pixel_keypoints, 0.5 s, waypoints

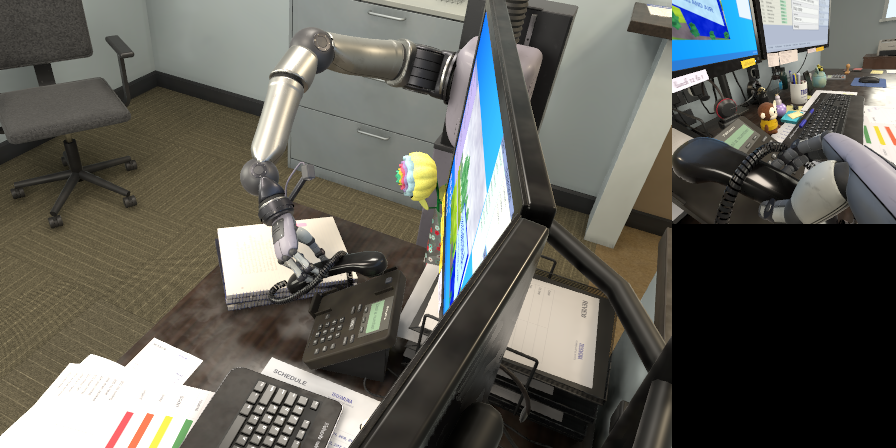R -24 77 984, 74 61 27, -24 63 -74, 29, tips 8 16 104, 21 57 105, 5 60 105, -8 36 47. Camera 795, 6 -79 -61

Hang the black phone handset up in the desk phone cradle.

R443510525502554500496574512t509538485i497480493m499482492r500500500
